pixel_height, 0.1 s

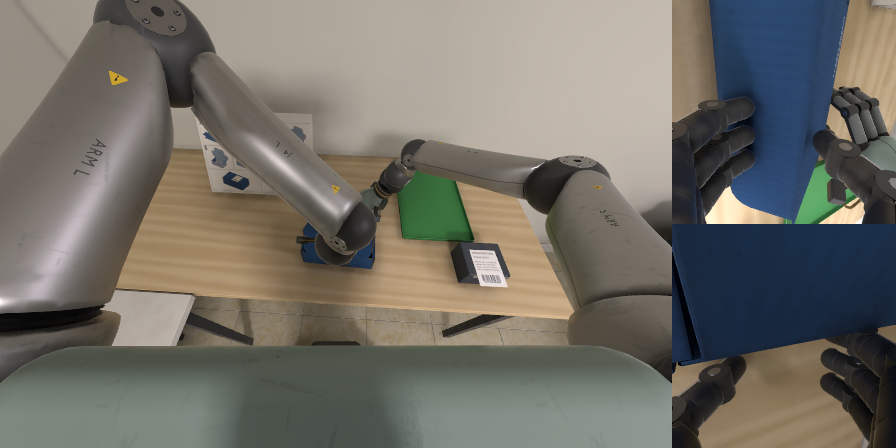R 77 655 472, -42 91 2, -91 -43 1, 56, tips 0 -38 145, 23 36 147, 0 36 147, -23 35 147. L 11 543 311, 4 85 52, 11 -52 85, 43, tips 0 31 145, 23 -30 146, 0 -30 146, -23 -30 147. Base. Head 0 56. Camera 697, 0 83 56, 100 0 0

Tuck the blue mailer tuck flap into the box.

R357215042500500500500t500500500i500499500m500501500r500500500 L339238143500500500500t500500501i500500500m500500500r500500500 B500500500
